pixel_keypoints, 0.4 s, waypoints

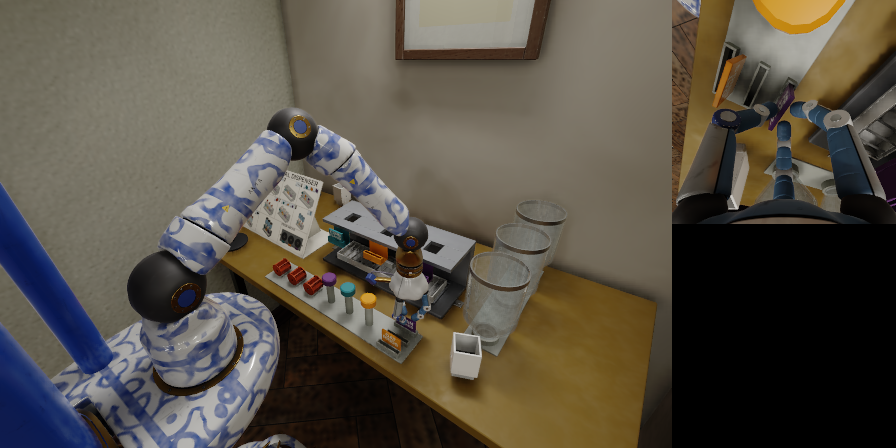R 183 236 858, 8 85 52, 67 -43 61, 18, tips 0 -17 146, 14 8 147, -14 8 147. Base. Camera 716, -8 -85 -52

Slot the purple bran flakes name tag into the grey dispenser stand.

R571585502567641507573633498t500505500i495497499m507496500 B500500500
